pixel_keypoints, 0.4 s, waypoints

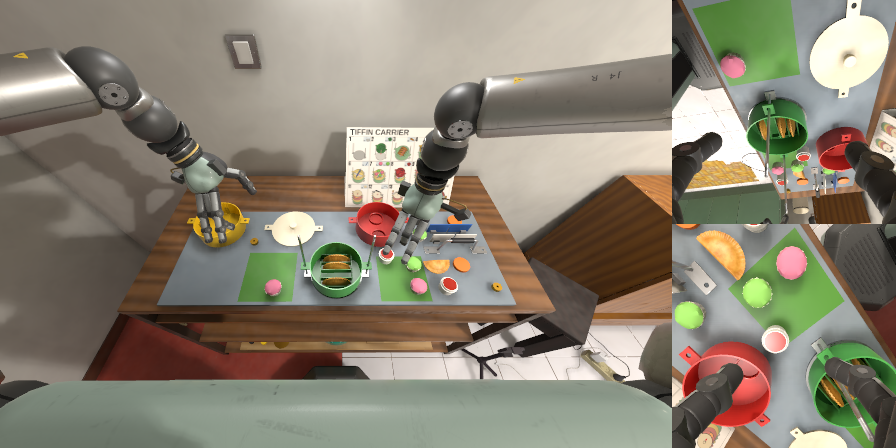R 194 16 586, 1 64 77, -57 63 -53, 63, tips 0 -41 145, 23 98 133, 0 40 147, -23 102 129. L -235 -43 561, 37 60 71, 24 -80 55, 95, tips 0 57 145, 23 -102 130, 0 -56 146, -23 -102 129. Base. Head 0 52. Camera 699, 0 -61 -79

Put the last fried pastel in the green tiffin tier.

R592515719587536682571563700t500500500i500504497m500500500r500500500 L366416501416445504392502497t500500500i500500500m500500500r500500500 B500500500 E501500
